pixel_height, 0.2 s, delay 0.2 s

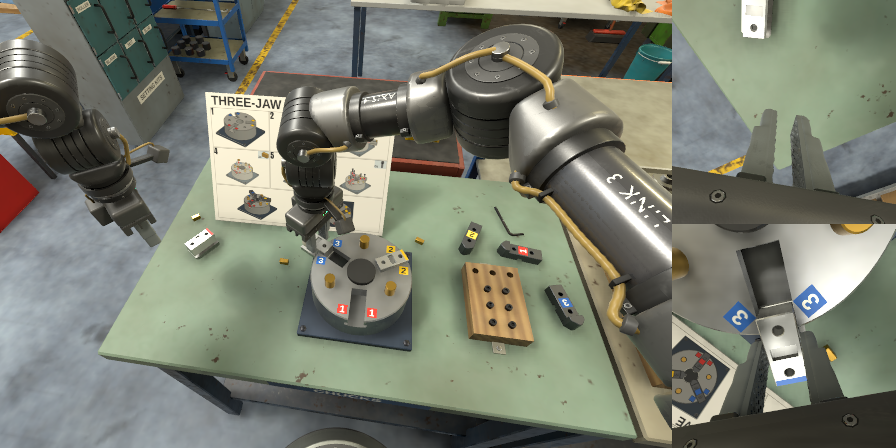R -38 553 395, 0 100 1, -62 0 -79, 28. L -336 480 353, 1 100 0, 65 0 -76, 14. Base. Camera 651, 0 78 62, 100 0 0

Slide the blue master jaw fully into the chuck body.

R332249100500500500472 L149235171 B500500500
